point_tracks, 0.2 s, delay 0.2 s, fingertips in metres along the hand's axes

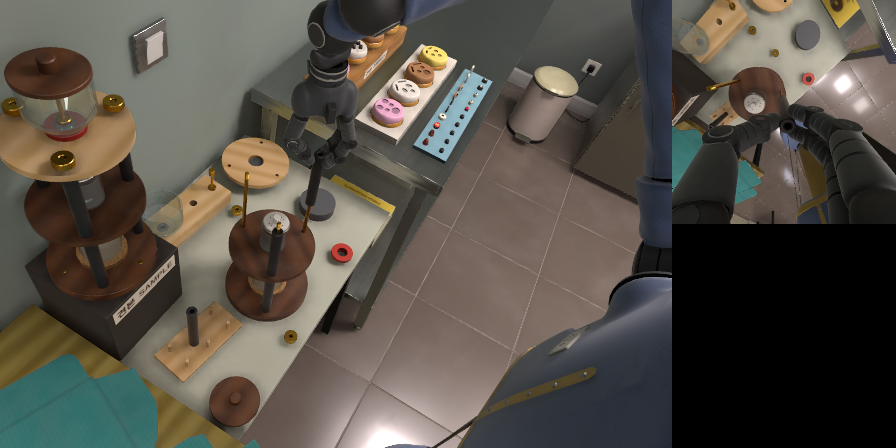R -34 -129 952, -12 59 80, 96 -12 24, 8, tips 0 -15 176, 15 14 178, -15 16 178. Camera 1816, 18 -61 -77
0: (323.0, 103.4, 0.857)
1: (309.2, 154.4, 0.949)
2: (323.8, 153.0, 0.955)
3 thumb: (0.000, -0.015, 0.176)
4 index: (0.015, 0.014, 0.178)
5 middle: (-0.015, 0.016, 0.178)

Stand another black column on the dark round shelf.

0: (317.3, 131.5, 0.905)
1: (306.6, 177.2, 0.998)
2: (316.6, 176.1, 1.003)
3 thumb: (0.000, -0.007, 0.173)
4 index: (0.015, 0.007, 0.176)
5 middle: (-0.015, 0.010, 0.176)
